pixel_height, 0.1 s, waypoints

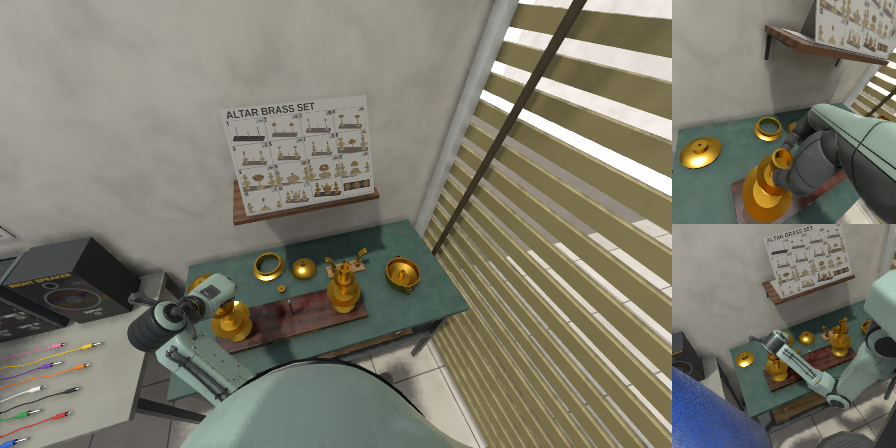R -356 664 325, -30 94 17, 50 0 87, 14, tips 16 33 148, 21 80 150, 8 54 76, -14 52 67. Base. Head -12 46. Camera 937, 0 72 69, 100 0 0

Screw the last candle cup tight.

R215298274500506499486t501501499i500499500m500500500r500500500 B500500500
